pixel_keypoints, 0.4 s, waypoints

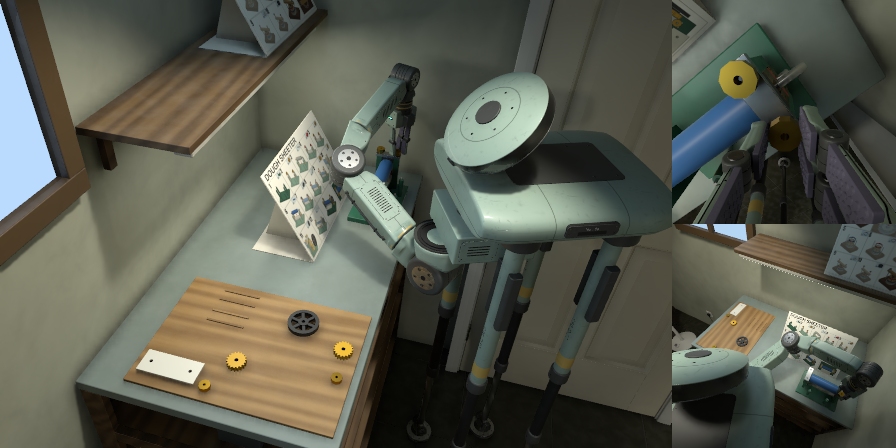R 199 -245 1825, -3 79 61, 81 -33 48, 24. Base. Camera 1082, 3 -79 -61

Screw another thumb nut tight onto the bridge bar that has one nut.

R563336500555385508565388493 B500500500
